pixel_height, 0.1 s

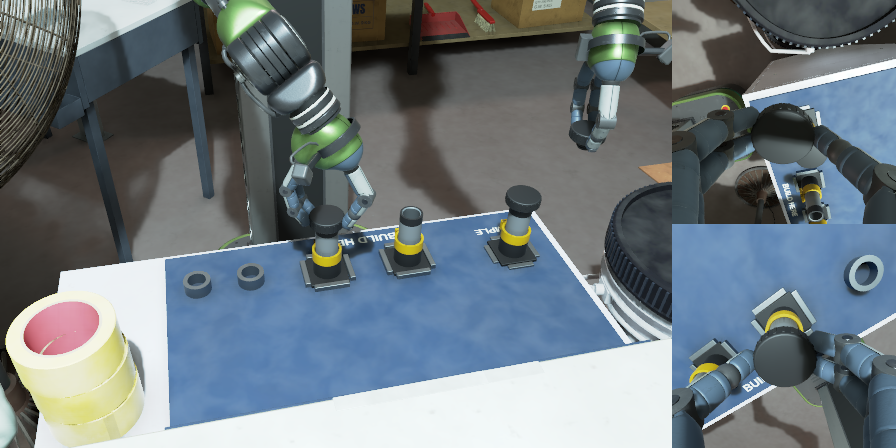R -10 552 706, 0 100 1, -95 -1 30, 40, tips 0 -29 145, 12 27 146, -12 28 146. L 350 466 791, 0 100 0, -11 0 -99, 40, tips 0 29 145, 12 -27 146, -12 -28 146. Base. Camera 663, 0 63 78, 100 0 0

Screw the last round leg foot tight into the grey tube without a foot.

R327215111499542499485t500510498i500493499m500492499 L589128197500500500485t500490498i500507499m500510497 B500500500
